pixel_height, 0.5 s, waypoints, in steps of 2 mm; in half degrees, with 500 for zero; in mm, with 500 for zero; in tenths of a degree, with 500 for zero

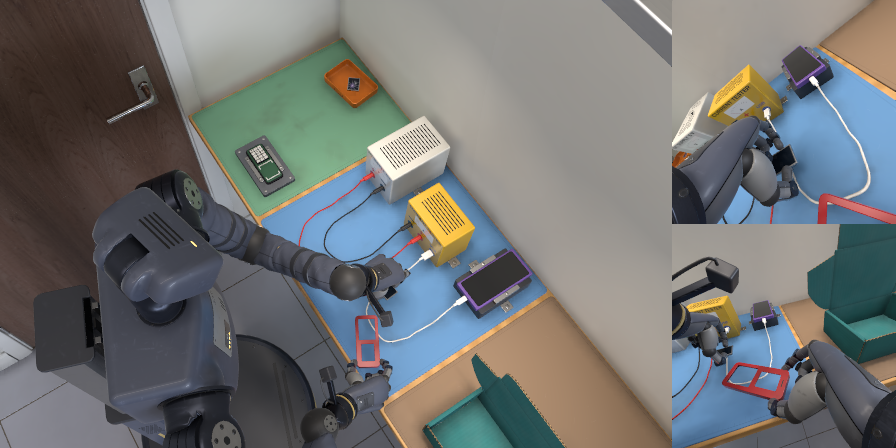R 67 1447 344, -2 71 71, 100 -1 3, 29, tips 15 17 124, 15 76 125, 6 45 63, -10 43 56, -22 41 51. L 114 1464 516, 1 100 0, -79 0 -61, 16, tips 17 -25 107, 17 -67 108, 6 -45 63, -10 -42 56, -22 -42 51. Base. Camera 2372, 0 91 42, 100 0 0

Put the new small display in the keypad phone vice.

R368362462500500500485t502522496i502478495m500500500r500499500l501500500 L386289454500500500485t500496498i501506498m500501501r500500500l500500500 B500500620
